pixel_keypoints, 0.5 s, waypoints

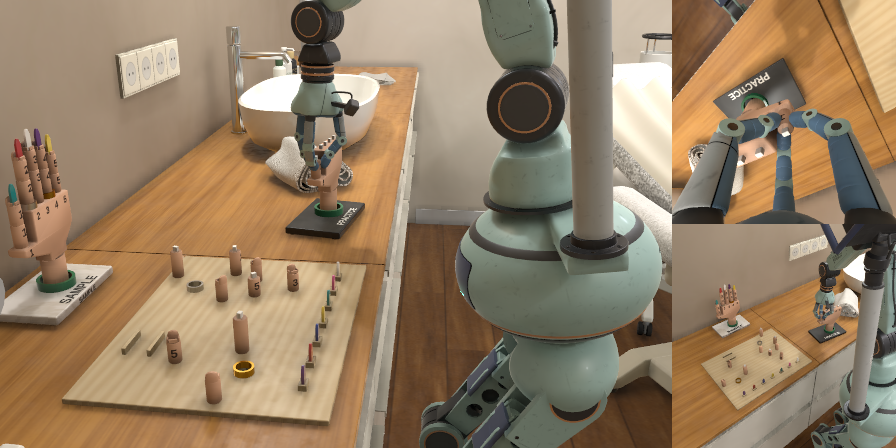R -36 -116 1247, -2 93 36, -97 6 -22, 12, tips 0 -12 145, 13 8 145, -12 7 145. Base. Camera 482, -1 -93 -36

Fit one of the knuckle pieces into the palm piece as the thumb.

R479307499487402498473403499t500499500i501500500m499500500 B500500500
